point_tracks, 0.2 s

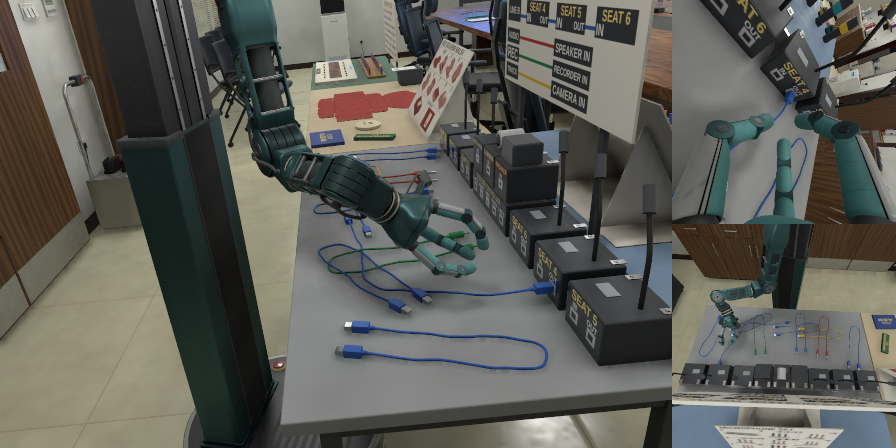R 219 49 838, 88 48 2, 3 0 -100, 30, tips 0 -23 152, 20 12 152, -20 12 152. Base. Camera 508, -10 -90 -43
0: (405.5, 217.6, 0.835)
1: (466.0, 252.3, 0.863)
2: (474.9, 254.0, 0.813)
3: (0.000, -0.023, 0.152)
4: (0.020, 0.012, 0.152)
5: (-0.020, 0.012, 0.152)
base: (0.000, 0.000, 0.000)

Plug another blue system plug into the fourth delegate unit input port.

0: (382.6, 214.8, 0.869)
1: (442.7, 252.3, 0.883)
2: (445.6, 254.7, 0.833)
4: (0.021, 0.011, 0.152)
5: (-0.020, 0.011, 0.152)
